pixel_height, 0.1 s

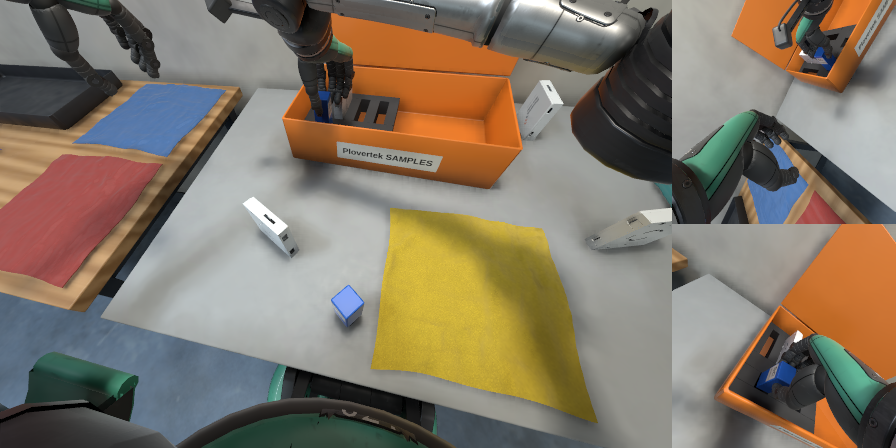R -42 254 431, -1 100 3, 26 -3 96, 25, tips 15 28 124, 21 68 125, 4 69 125, -12 64 122, -28 66 109. L -308 150 350, -20 97 15, -60 0 -80, 45, tips 14 -16 124, 21 -77 125, 4 -77 125, -12 -77 122, -28 -79 109. Base. Head 12 44. Camera 359, -5 86 51, 100 6 0

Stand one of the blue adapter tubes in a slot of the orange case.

R321102105500500500486t502514496i500491497m500495499r500500500l500501500 L128074209500500500501t500500500i500500500m500501500r500501500l500500500
